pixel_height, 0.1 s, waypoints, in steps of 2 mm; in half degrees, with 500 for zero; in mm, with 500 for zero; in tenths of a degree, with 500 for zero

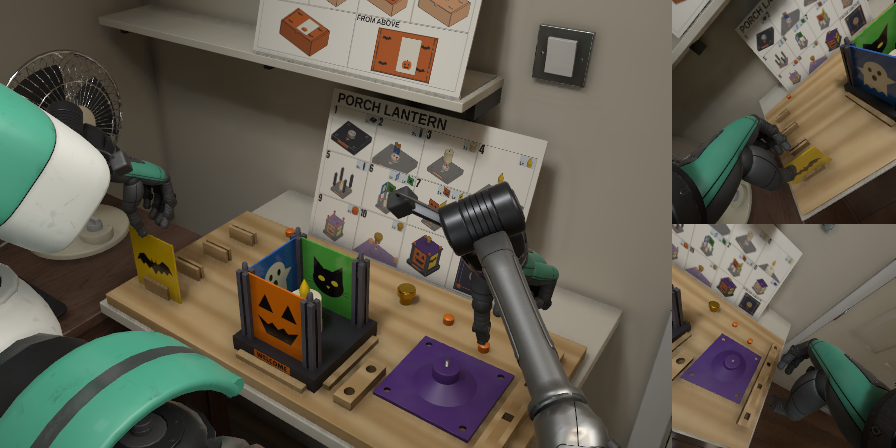R 187 510 621, 0 100 0, 64 0 77, 40, tips 15 19 124, 24 74 126, 7 74 125, -10 40 66, -21 40 59. L -299 562 931, 0 100 0, -65 0 -76, 23, tips 15 -28 125, 21 -65 126, 4 -66 125, -12 -66 121, -28 -68 109. Base. Camera 1556, 0 52 86, 100 0 0

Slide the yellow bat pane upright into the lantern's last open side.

R494320523501499500501t500500500i500500500m500500500r500500500l500500500 L152223497500500500500t500500500i500500500m500500500r500500500l500500500 B500500500
